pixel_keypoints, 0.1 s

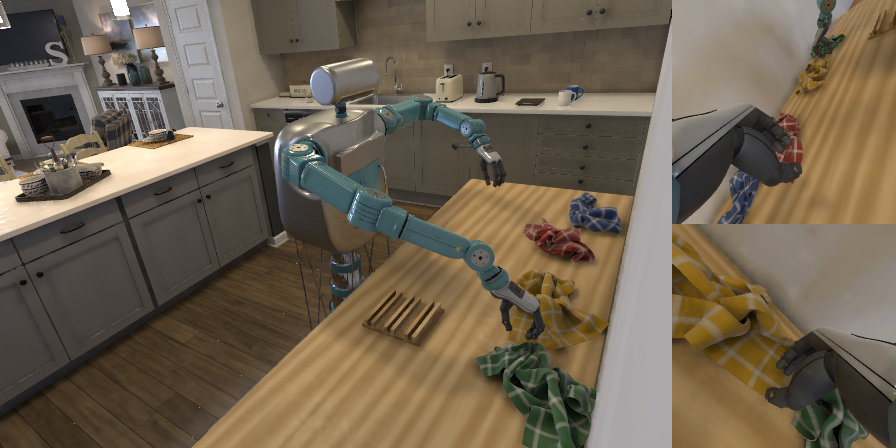R 452 259 1051, 11 90 43, 83 16 -54, 31, tips 15 24 124, 21 70 126, 4 70 125. L 570 -151 1554, 18 95 25, -32 -19 93, 28, tips 15 -25 124, 21 -68 125, 4 -68 125. Base. Camera 1616, -11 -90 -43

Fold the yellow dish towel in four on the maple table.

R685597502670653502692662502t500500500i500500500m500500500 L651388500651436497657438503t500500500m500500500
